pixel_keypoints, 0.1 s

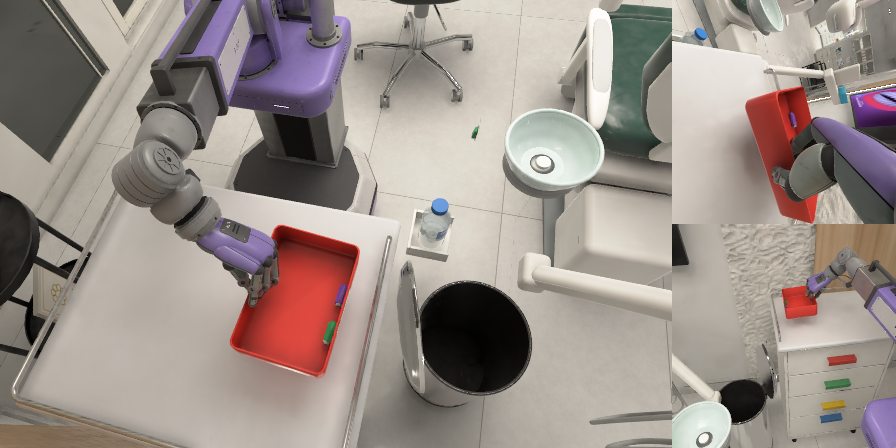R -123 97 662, -1 82 57, 100 2 0, 0, tips 17 41 121, 21 55 121, 5 52 122, -11 48 119, -28 51 106. Camera 1648, -8 -44 -90

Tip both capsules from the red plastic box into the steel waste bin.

R410493489410591490426592490t501525487i499482493m500493497r500496498l500500500
